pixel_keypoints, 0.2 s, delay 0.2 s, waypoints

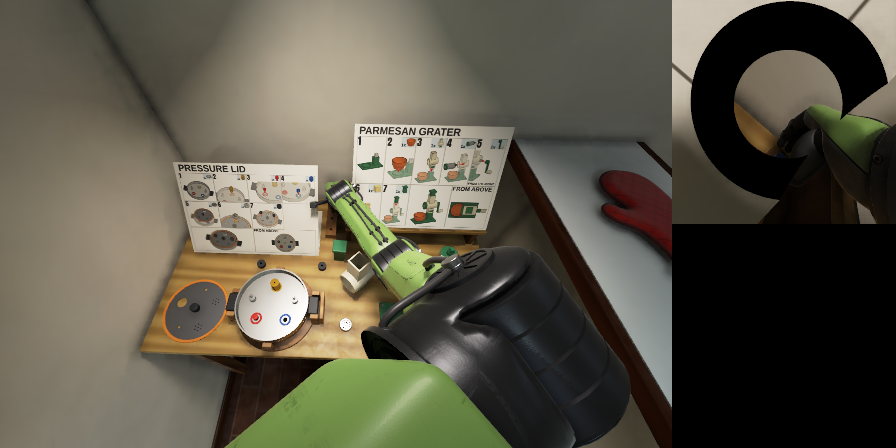R -13 -70 952, 1 51 86, -13 -85 50, 32, tips 15 24 125, 24 70 126, 6 70 126, -10 40 66. Base. Head -37 54. Camera 772, 0 -58 -81

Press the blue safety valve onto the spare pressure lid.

R495439500496476505495464496t500508500i500491500m500491500r500500500 B500500500
